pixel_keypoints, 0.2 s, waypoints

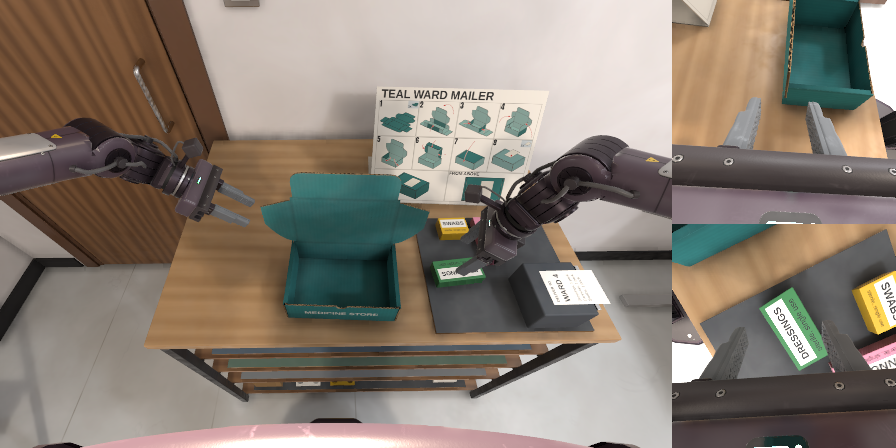R 271 62 661, -28 50 82, 34 -75 57, 73. L -189 -27 657, 77 41 50, -3 80 -61, 44. Base. Head 0 53. Camera 687, 0 -60 -80

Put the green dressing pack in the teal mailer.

R672492512635569501628514504 L350441494405499495411463495 B500500500 E499499
